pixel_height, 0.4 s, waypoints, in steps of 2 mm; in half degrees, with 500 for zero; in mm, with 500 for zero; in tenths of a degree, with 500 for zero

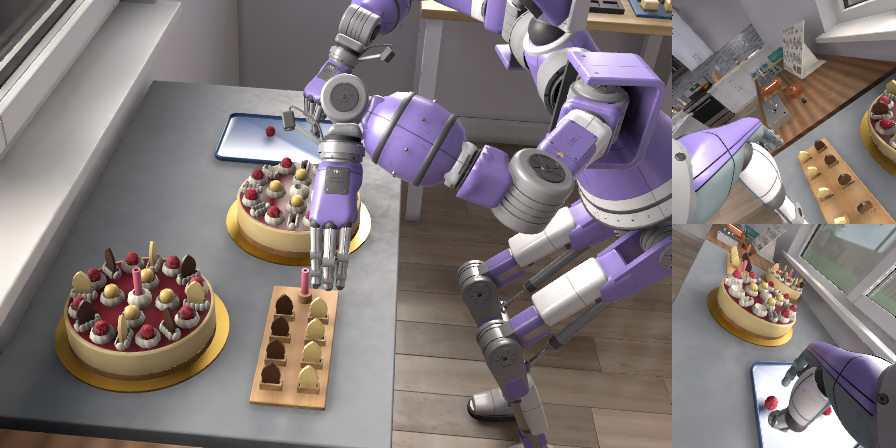R 16 906 1571, 0 100 0, -70 0 -72, 24, tips 15 20 125, 15 74 126, 6 43 74, -10 40 66. L 15 773 979, 0 100 0, 8 0 100, 96, tips 15 12 123, 21 -106 124, 4 -106 125, -13 -107 122. Base. Camera 1756, 2 59 81, 100 -4 0

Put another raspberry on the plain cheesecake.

R325131422500500500492t500507500i500495500m500500500r500500499 L324254491
